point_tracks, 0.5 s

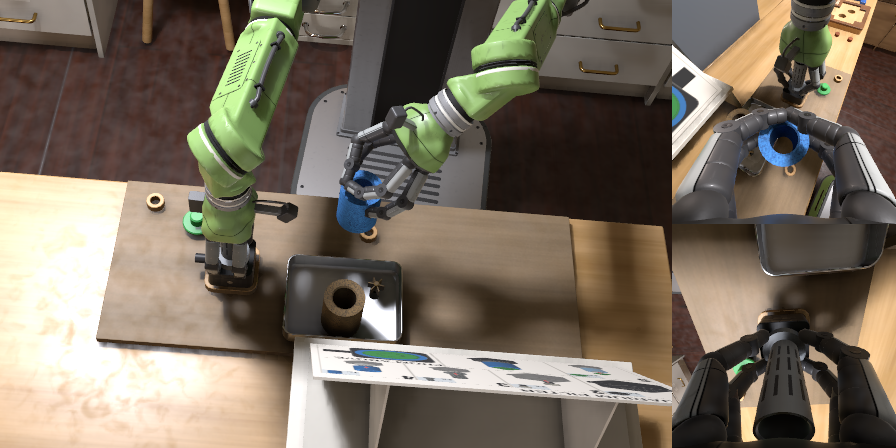R -149 37 1306, -7 51 86, -9 85 -52, 31, tips 19 -23 147, 18 24 146, -18 23 146, -18 -23 146. L 27 -48 1229, -73 57 37, -40 -80 45, 0, tips 19 7 141, 18 -3 139, -18 -33 146, -18 33 146. Camera 2021, 7 -52 -85
0: (228.4, 204.3, 1.203)
1: (233.3, 233.5, 1.319)
2: (227.9, 264.1, 1.292)
3: (0.019, -0.023, 0.147)
4: (0.018, 0.024, 0.146)
5: (-0.018, 0.023, 0.146)
6: (-0.018, -0.023, 0.146)
10: (423.5, 132.7, 1.184)
11: (352.2, 181.3, 1.233)
12: (358.3, 192.9, 1.224)
13: (0.019, 0.007, 0.141)
14: (0.018, -0.003, 0.139)
15: (-0.018, -0.033, 0.146)
16: (-0.018, 0.033, 0.146)

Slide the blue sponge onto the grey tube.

0: (228.7, 204.5, 1.203)
1: (242.8, 245.3, 1.310)
2: (219.0, 252.8, 1.301)
3: (0.019, -0.009, 0.142)
4: (0.018, 0.005, 0.140)
5: (-0.018, 0.004, 0.140)
6: (-0.018, -0.004, 0.140)
10: (423.5, 133.0, 1.184)
11: (352.2, 181.5, 1.233)
12: (358.3, 193.1, 1.224)
13: (0.019, -0.005, 0.134)
14: (0.018, 0.013, 0.129)
15: (-0.018, 0.011, 0.128)
16: (-0.018, -0.009, 0.128)
